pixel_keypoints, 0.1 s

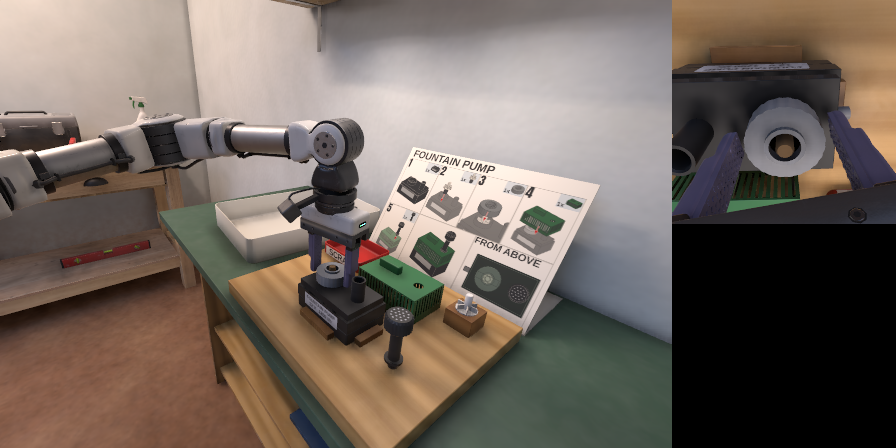R -7 83 568, -4 92 40, -78 -28 57, 65. Base. Camera 1259, 4 -92 -39

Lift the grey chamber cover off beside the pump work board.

R497475502505576523485562483 B500500500
